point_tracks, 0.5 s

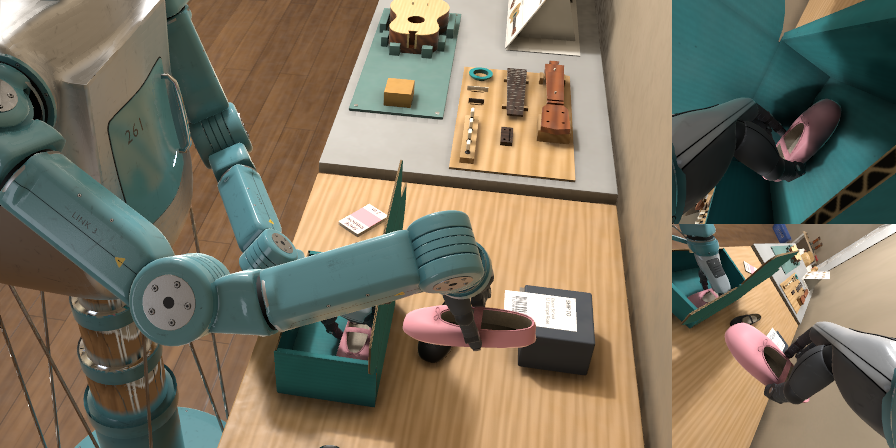R 174 122 1027, 28 79 54, 23 -60 77, 28, tips 15 17 124, 15 75 125, 6 45 63. L 36 180 1372, 21 59 78, -96 -2 27, 32, tips 15 -13 125, 15 -79 126, 6 -43 70. Base. Camera 1801, 0 -78 -62
0: (456.1, 245.8, 0.962)
1: (474.0, 335.3, 1.009)
2: (477.9, 308.5, 1.045)
3: (0.015, 0.017, 0.124)
4: (0.015, 0.075, 0.125)
5: (0.006, 0.045, 0.063)
10: (342.4, 294.6, 1.278)
11: (341.6, 331.5, 1.379)
12: (372.3, 333.4, 1.365)
13: (0.015, -0.013, 0.125)
14: (0.015, -0.079, 0.126)
15: (0.006, -0.043, 0.070)
base: (0.000, 0.000, 0.000)

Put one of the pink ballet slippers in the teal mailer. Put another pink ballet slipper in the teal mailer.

0: (437.7, 234.2, 0.956)
1: (458.3, 320.3, 1.008)
2: (463.4, 302.2, 1.032)
3: (0.016, 0.034, 0.121)
4: (0.017, 0.058, 0.122)
10: (340.4, 282.6, 1.263)
11: (339.9, 320.8, 1.364)
12: (370.7, 322.6, 1.350)
13: (0.015, -0.014, 0.125)
15: (0.006, -0.043, 0.074)
